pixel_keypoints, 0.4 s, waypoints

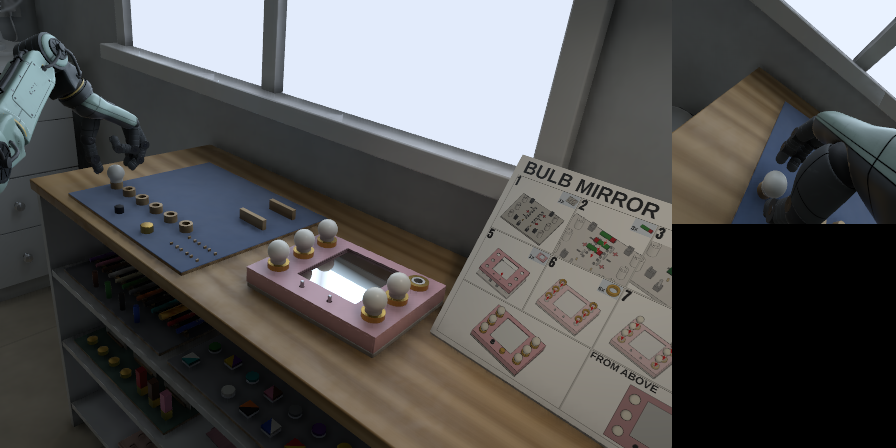R -478 -132 1193, -9 90 42, 73 -23 64, 48, tips 19 22 149, 30 90 150, 8 90 150, -13 48 80. Base. Camera 498, 9 -90 -43

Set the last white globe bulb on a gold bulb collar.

R275339507262424506296416509t500500500i500500500m500500500r500500500 B500500500
